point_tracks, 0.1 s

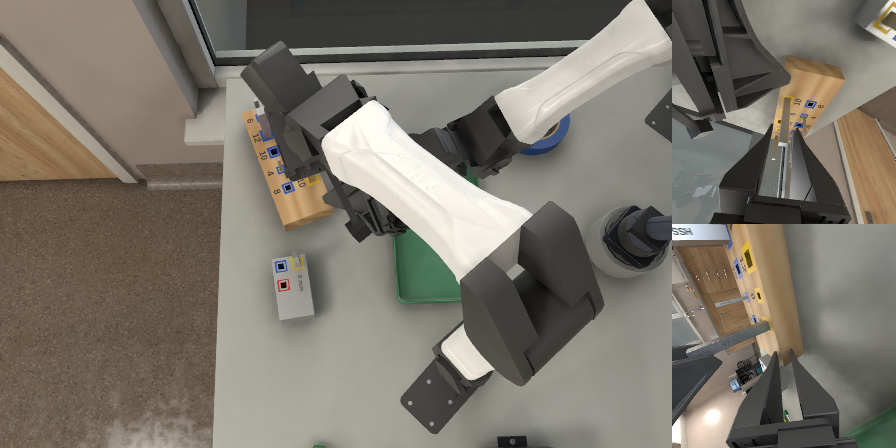R -4 -41 824, -76 45 48, 55 4 83, 17. L -33 -81 766, -14 -12 98, -93 35 -9, 28. Camera 812, -1 -29 -96
0: (396.5, 155.9, 0.767)
1: (325.3, 195.2, 0.809)
2: (338.7, 197.1, 0.840)
10: (321.7, 166.9, 0.648)
11: (295.5, 171.3, 0.764)
12: (327.5, 159.7, 0.768)

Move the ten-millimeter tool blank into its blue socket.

0: (396.4, 155.9, 0.767)
1: (325.4, 195.2, 0.809)
2: (338.6, 197.1, 0.839)
10: (321.1, 166.9, 0.651)
11: (295.1, 171.2, 0.767)
12: (327.0, 159.7, 0.771)
